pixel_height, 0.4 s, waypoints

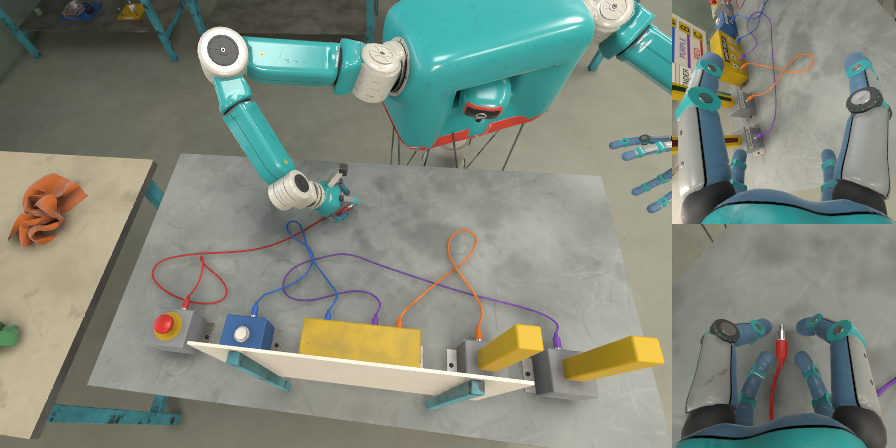R -32 814 512, 52 79 33, -9 43 -90, 36, tips 0 -25 123, 25 0 123, 0 25 123, -25 0 123. L 508 592 410, -80 59 -8, -7 3 100, 126, tips 0 73 123, 73 0 123, 0 -73 123, -73 0 123. Base. Camera 860, -6 87 48, 100 7 0

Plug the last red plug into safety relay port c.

R344205026499500500501t500501500i500500500m500500500r500500500 L633173268 B500500500
